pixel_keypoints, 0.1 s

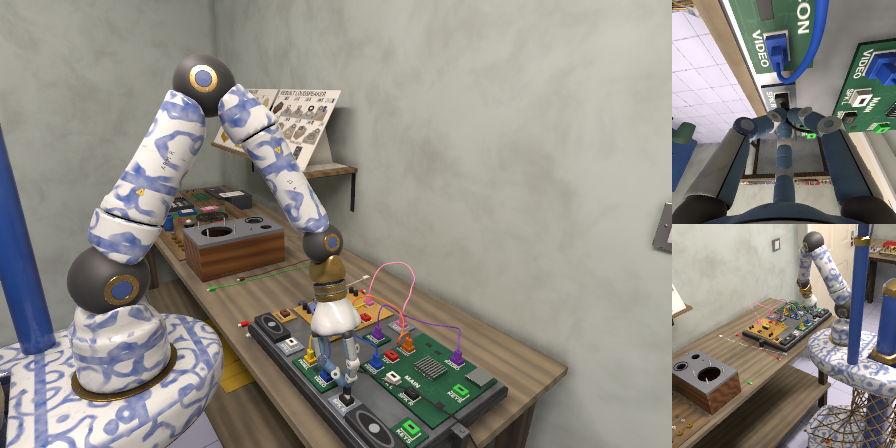R 16 282 695, 16 99 3, 99 -16 -4, 0, tips 0 -5 148, 8 9 148, -7 5 146. Base. Camera 588, 2 -94 -33

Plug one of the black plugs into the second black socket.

R502638482502732496516730497t500490498i497494498m501498499 B500500500
